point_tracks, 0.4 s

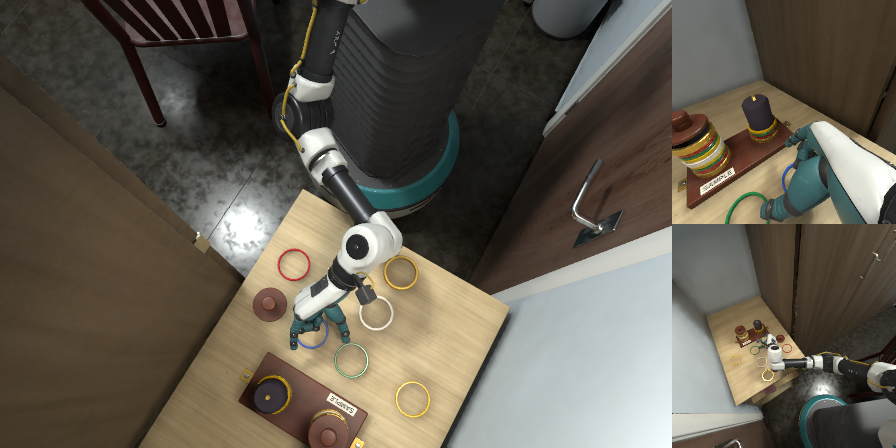R -31 222 994, 8 84 53, -99 13 -4, 57, tips 15 -2 125, 15 96 126, 6 43 74, -10 40 66, -21 39 60. Base. Camera 1080, 1 -25 -97
0: (311.9, 290.9, 0.931)
1: (338.7, 337.0, 0.996)
2: (298.5, 342.4, 0.993)
3: (0.015, -0.002, 0.125)
4: (0.015, 0.096, 0.126)
5: (0.006, 0.043, 0.074)
6: (-0.010, 0.040, 0.066)
7: (-0.021, 0.039, 0.060)
base: (0.000, 0.000, 0.000)

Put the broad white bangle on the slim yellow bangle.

0: (352.7, 264.3, 0.953)
1: (379.2, 310.0, 1.018)
2: (340.2, 317.7, 1.013)
4: (0.015, 0.097, 0.125)
7: (-0.021, 0.039, 0.059)
